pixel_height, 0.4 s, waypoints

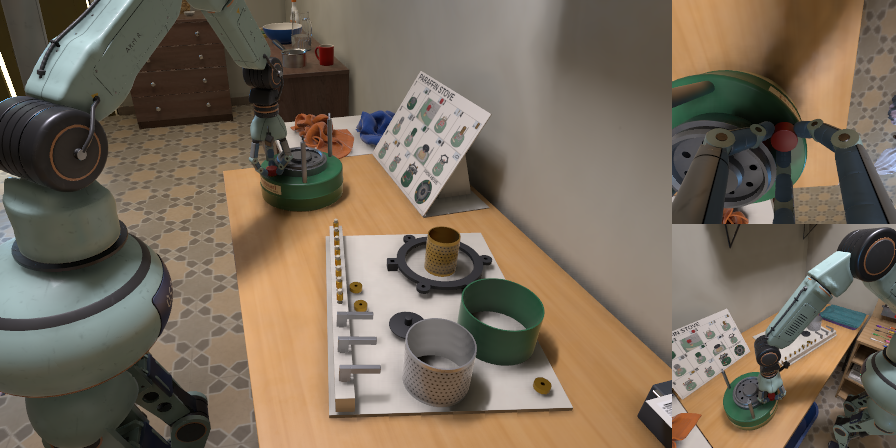R -174 541 1143, 0 100 0, -93 0 36, 25, tips 0 -20 146, 18 11 146, -17 9 146. Base. Camera 644, 0 53 85, 100 1 0

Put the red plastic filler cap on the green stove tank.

R271168102500500500509t500495501i503502500m495503500 B500500500
